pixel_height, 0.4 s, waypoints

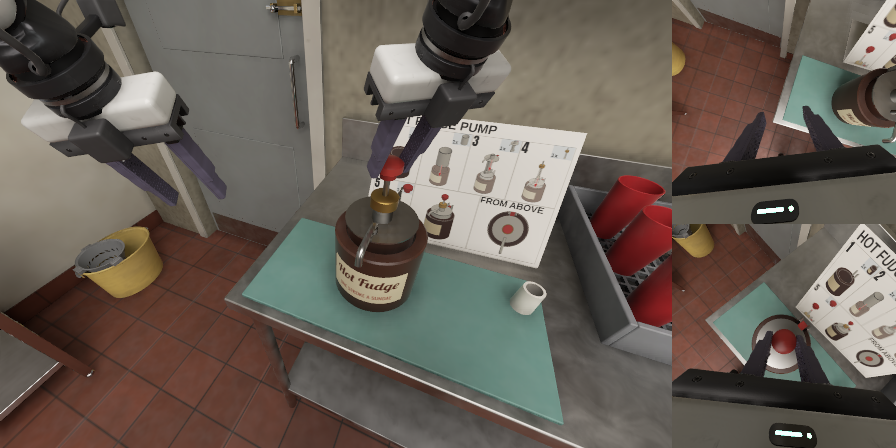R 80 196 352, -13 90 41, 95 0 32, 40. L -213 227 326, 11 92 37, 99 -14 4, 66. Base. Camera 487, 0 67 75, 100 0 0

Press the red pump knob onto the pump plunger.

R388170281500500500461 L193191260 B500500500
